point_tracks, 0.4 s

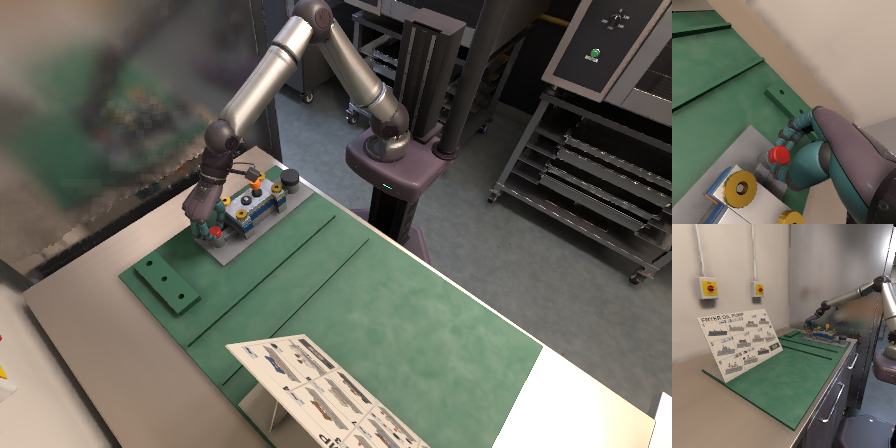R -305 17 903, -3 61 79, -51 68 -54, 20, tips 14 28 124, 24 62 125, 7 63 125, -10 43 56, -22 41 51. Base. Camera 817, 2 -61 -79
0: (200.8, 197.9, 0.808)
1: (219.0, 224.3, 0.914)
2: (208.0, 235.2, 0.892)
3: (0.014, 0.028, 0.124)
4: (0.024, 0.062, 0.125)
5: (0.007, 0.063, 0.125)
6: (-0.010, 0.043, 0.056)
7: (-0.022, 0.041, 0.051)
base: (0.000, 0.000, 0.000)

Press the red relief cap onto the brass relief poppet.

0: (202.2, 201.5, 0.818)
1: (218.1, 229.1, 0.919)
2: (211.3, 235.9, 0.906)
3: (0.016, 0.050, 0.117)
4: (0.022, 0.052, 0.122)
5: (0.006, 0.052, 0.121)
6: (-0.010, 0.042, 0.056)
7: (-0.021, 0.042, 0.051)
